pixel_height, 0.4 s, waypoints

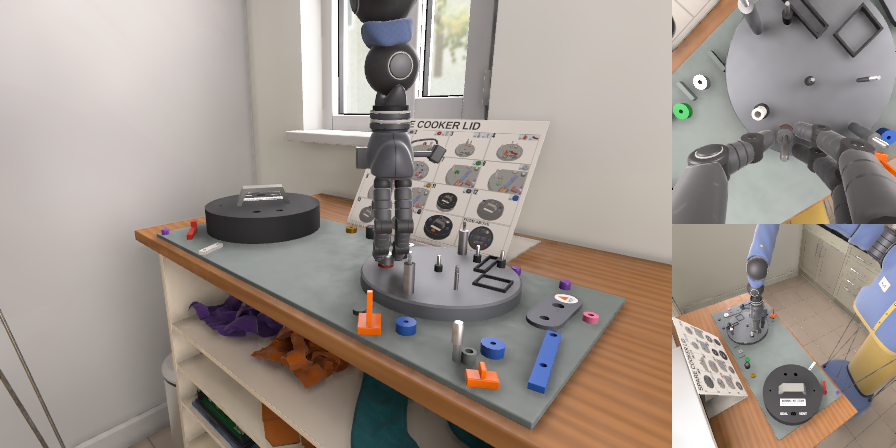R 79 211 629, 0 100 3, 4 3 -100, 22, tips 0 -24 176, 15 21 178, -15 21 178. Base. Camera 278, 0 27 96, 100 1 0

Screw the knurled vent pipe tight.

R384243066489404494501t500501500i500500500m500500500 B500500500
